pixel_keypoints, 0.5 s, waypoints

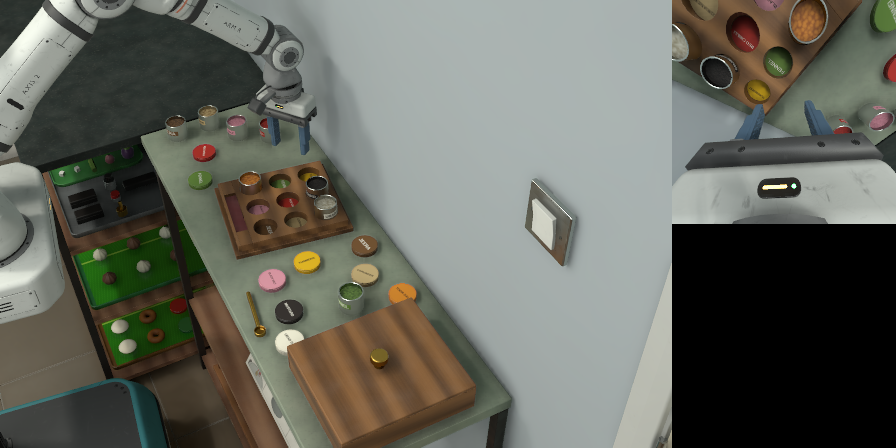R -93 -165 1790, 5 73 68, -87 -30 38, 58. Base. Camera 1186, -4 -73 -68

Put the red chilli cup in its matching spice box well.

R422263558443340556414326556
